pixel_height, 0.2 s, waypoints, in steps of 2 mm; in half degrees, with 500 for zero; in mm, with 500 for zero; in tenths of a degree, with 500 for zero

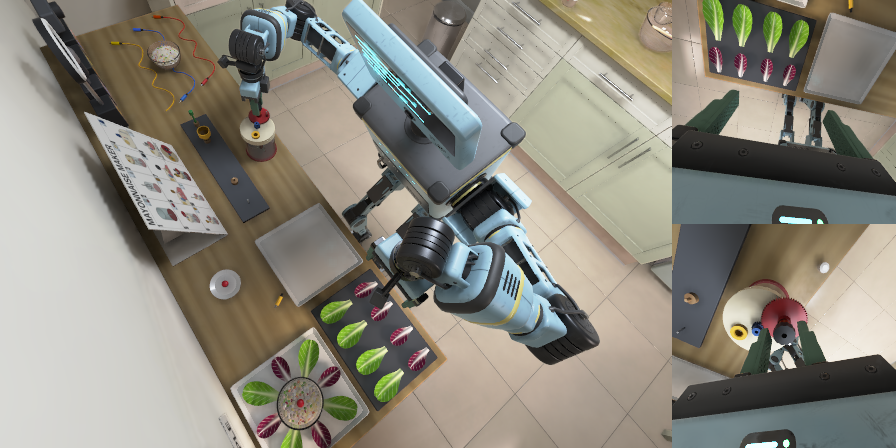R -168 801 728, 0 100 0, 12 0 99, 35. L 177 636 147, 0 100 0, -58 0 81, 110. Base. Camera 1819, 9 92 38, 99 -10 0

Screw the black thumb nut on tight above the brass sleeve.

R256105509500445500500 L388278591
